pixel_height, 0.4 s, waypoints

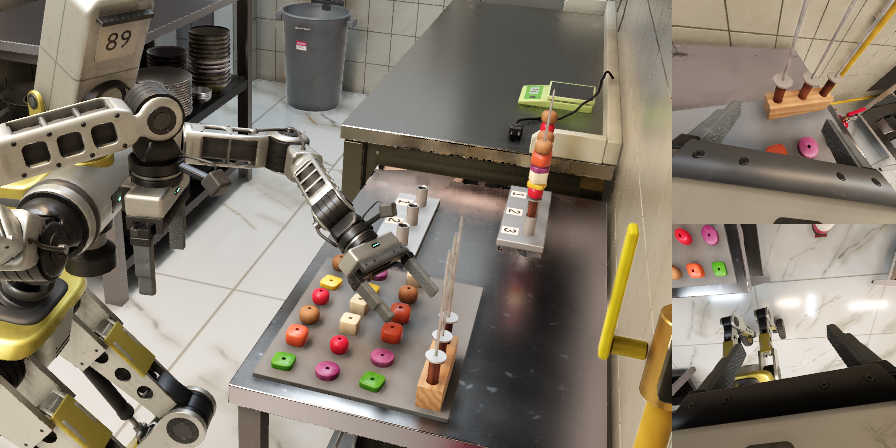R -203 536 902, 0 100 0, -14 0 -99, 110. L 156 715 1108, 63 47 -61, -68 -3 -73, 110. Base. Camera 812, 2 46 89, 100 -5 0

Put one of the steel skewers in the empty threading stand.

R162261276 L410299097503499497500 B500500500
